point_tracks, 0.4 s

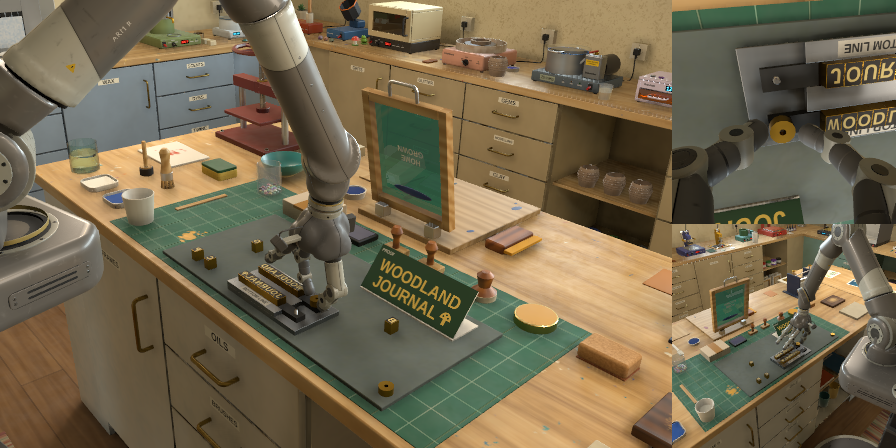R -36 126 1237, -10 85 53, -55 -49 68, 27, tips 0 -27 176, 30 122 159, 0 24 178, -30 122 159. Base. Camera 693, 2 -91 -42
0: (321.0, 237.0, 1.174)
1: (322.2, 298.7, 1.221)
2: (308.7, 284.4, 1.253)
3: (0.000, -0.027, 0.176)
4: (0.030, 0.122, 0.159)
5: (0.000, 0.024, 0.178)
6: (-0.030, 0.122, 0.159)
base: (0.000, 0.000, 0.000)

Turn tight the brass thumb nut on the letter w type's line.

0: (325.4, 235.9, 1.187)
1: (327.9, 295.8, 1.238)
2: (302.9, 290.1, 1.242)
3: (0.000, -0.027, 0.175)
4: (0.030, 0.124, 0.157)
5: (0.000, 0.023, 0.178)
6: (-0.030, 0.124, 0.157)
